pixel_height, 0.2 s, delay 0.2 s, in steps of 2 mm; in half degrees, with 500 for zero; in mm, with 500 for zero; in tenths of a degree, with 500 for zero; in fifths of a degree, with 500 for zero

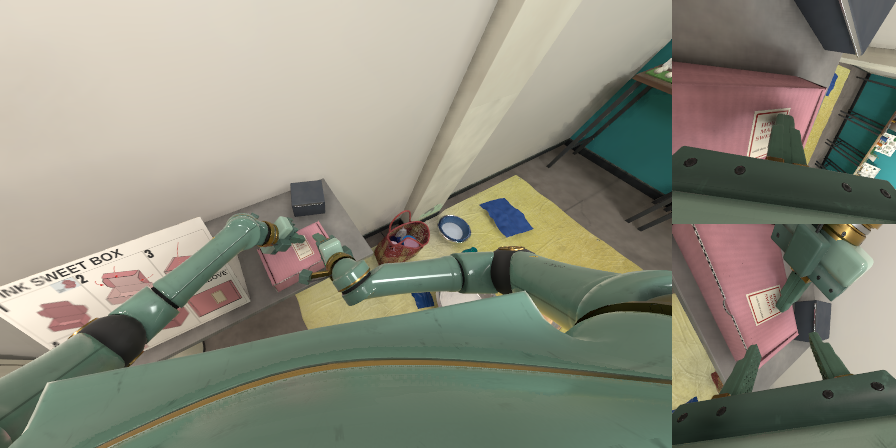R -35 568 284, -38 63 68, -31 -78 54, 61. L -107 628 343, 54 78 32, 67 -63 39, 0. Base. Head -10 58. Camera 1530, 1 84 54, 100 -1 0

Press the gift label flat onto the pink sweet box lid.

R343229510500500500508 L302243452500500500500 B500500500 E500500
